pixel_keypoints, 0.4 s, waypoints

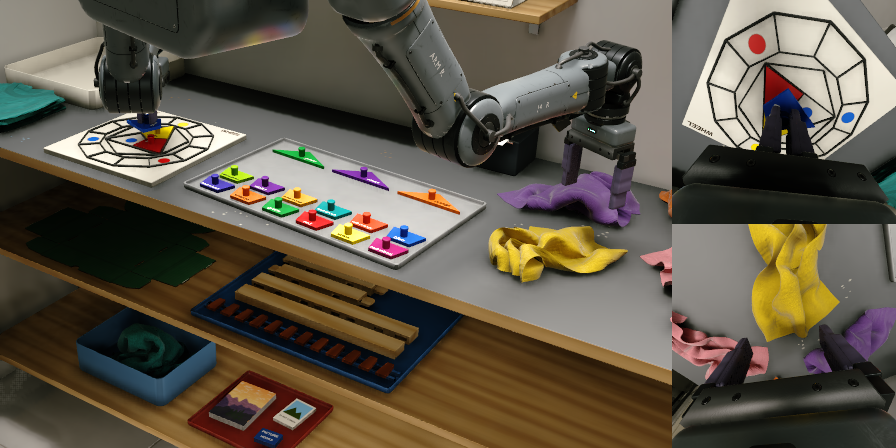R 423 -58 1521, -2 89 46, -54 -40 74, 94. L -390 -223 1913, -2 89 46, -99 -6 9, 13. Base. Camera 768, 2 -89 -46

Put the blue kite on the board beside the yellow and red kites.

R765344500 L291254509291337507301336510 B500500500
